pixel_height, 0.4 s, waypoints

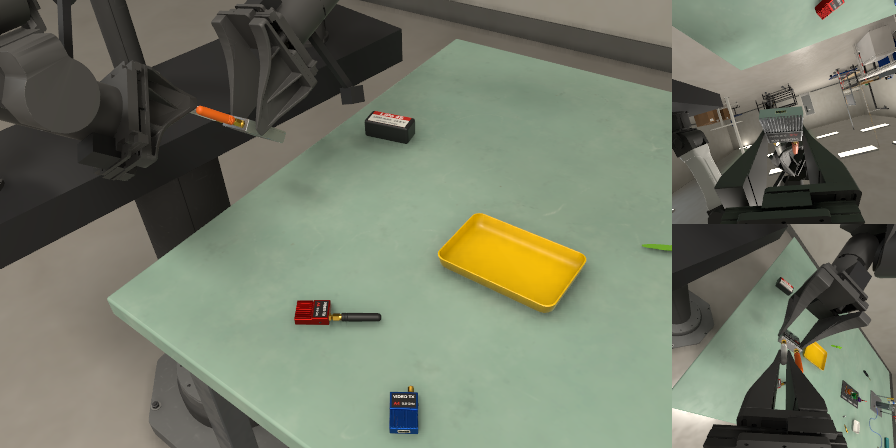R -194 336 596, 61 65 45, 79 -56 -25, 8. L -132 382 622, -60 36 -72, 70 -20 -68, 45. Camera 566, -6 66 75, 100 9 0

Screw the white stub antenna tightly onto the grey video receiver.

R185102231557561541492 L251121184500500500490
